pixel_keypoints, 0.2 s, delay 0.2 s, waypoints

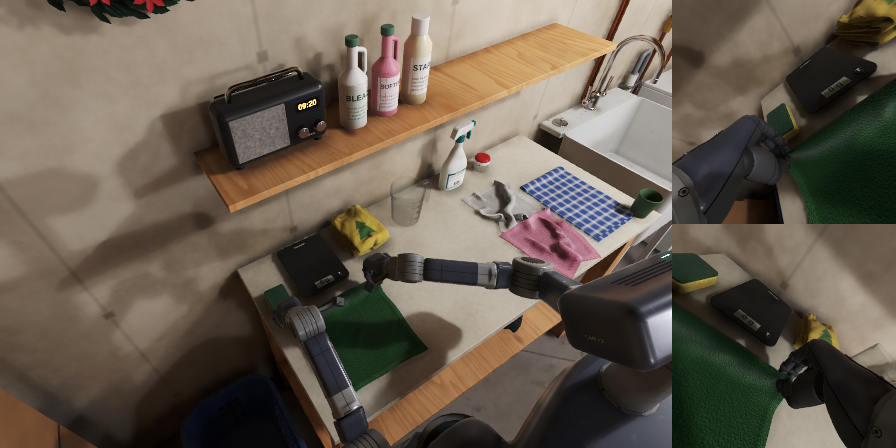R 112 174 1217, 0 64 77, -52 -65 55, 0, tips 16 45 121, 21 60 125, 4 58 124, -13 54 122, -28 56 110. L -110 276 1130, 1 64 77, 52 65 -55, 0, tips 16 -44 122, 20 -60 125, 3 -58 125, -13 -53 122, -28 -55 110. Base. Camera 1055, -5 -69 -72

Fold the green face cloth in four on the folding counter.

R548556457544591466540583465t503525486i500480492m501492497r500499500l500501500 L462623452466654463462645462t503475486i499519492m501509496r500499500l500500500 B500500500
